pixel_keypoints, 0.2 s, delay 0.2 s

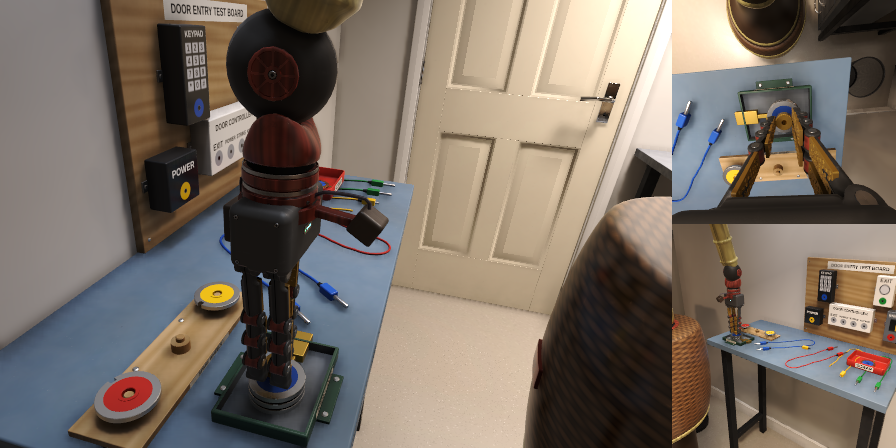R -61 133 441, -7 90 43, -28 39 -87, 26. Camera 372, 7 -90 -43

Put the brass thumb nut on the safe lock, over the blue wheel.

R443542502451690466432695540
